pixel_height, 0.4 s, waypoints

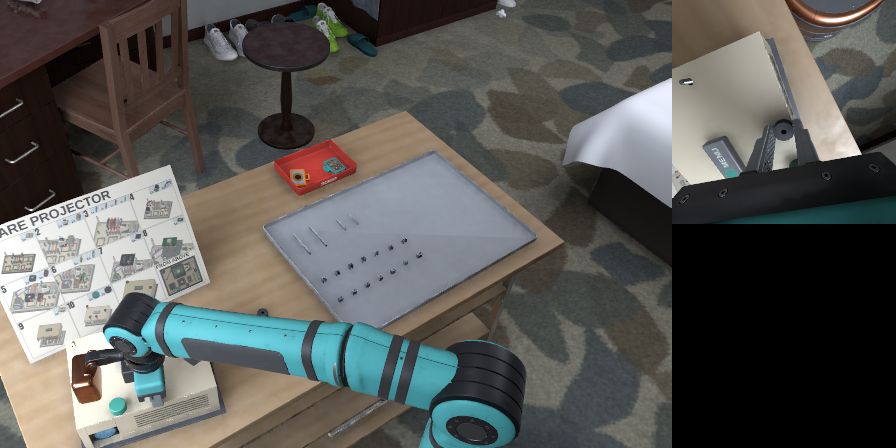R -276 1100 608, 0 100 0, 26 0 -97, 25. Camera 1216, 4 72 70, 100 -6 0

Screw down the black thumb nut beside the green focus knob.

R156392116500618500488
